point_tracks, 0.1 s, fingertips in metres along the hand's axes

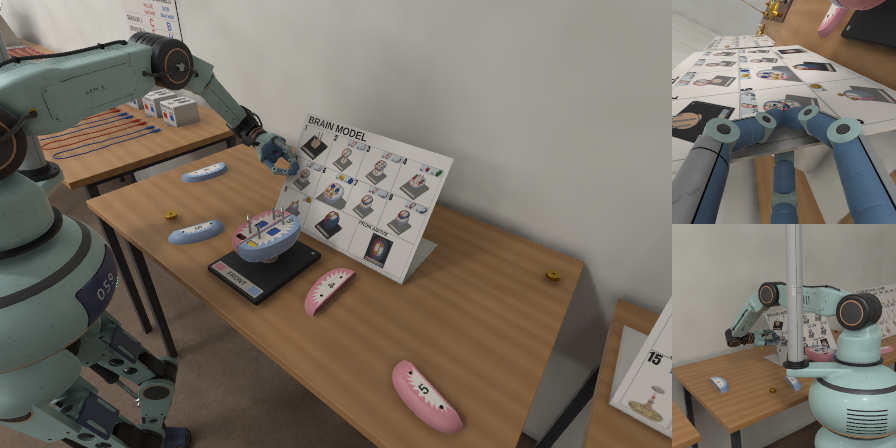R -113 -151 1003, 68 60 -42, -18 70 69, 0, tips 0 -7 146, 7 3 146, -9 5 147. Base. Camera 598, 4 -81 -58
0: (267.5, 145.4, 1.053)
1: (294.2, 164.8, 0.995)
2: (293.4, 170.8, 1.010)
3 thumb: (0.000, -0.007, 0.146)
4 index: (0.007, 0.003, 0.146)
5 middle: (-0.009, 0.005, 0.147)
base: (0.000, 0.000, 0.000)

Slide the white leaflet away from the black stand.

0: (273.3, 147.7, 1.042)
1: (300.7, 167.5, 0.984)
2: (299.8, 173.5, 0.998)
3 thumb: (0.000, 0.002, 0.142)
4 index: (-0.003, -0.002, 0.140)
5 middle: (0.004, -0.003, 0.139)
